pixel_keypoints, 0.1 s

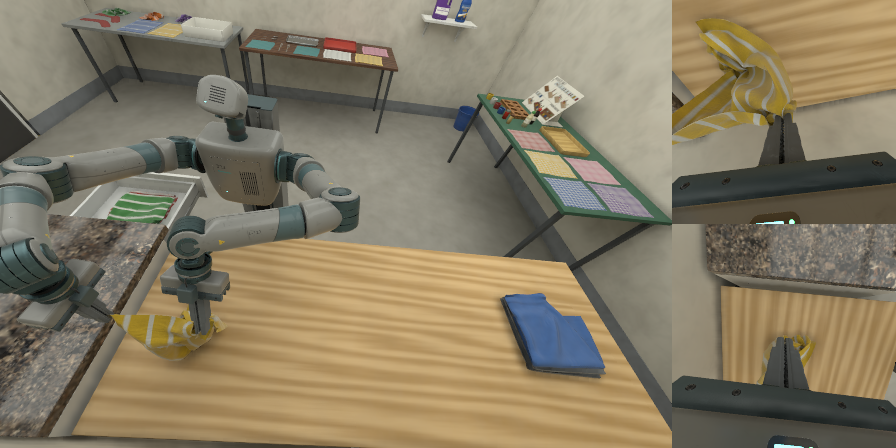R -565 224 602, -19 61 77, 10 -77 63, 2. L -329 256 611, -14 89 44, 99 15 2, 3. Base. Camera 1752, 11 -63 -77

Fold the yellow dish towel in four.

R235575471262617471271600479 L366563502372626490366625490 B500500500
